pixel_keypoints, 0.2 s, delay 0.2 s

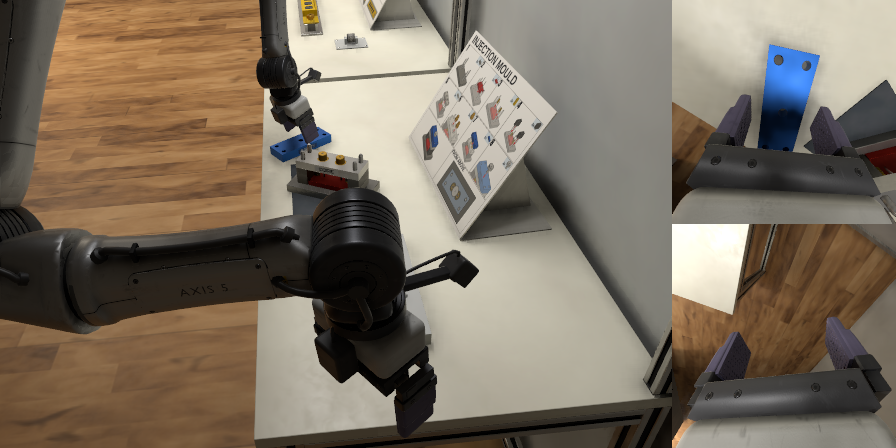R 39 152 558, 13 76 63, 63 43 -65, 94. L -87 -234 1435, 27 64 72, 62 46 -64, 74. Base. Camera 738, -4 -79 -61

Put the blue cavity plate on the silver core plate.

R526605500 L449313509475379508455360508 B500500500
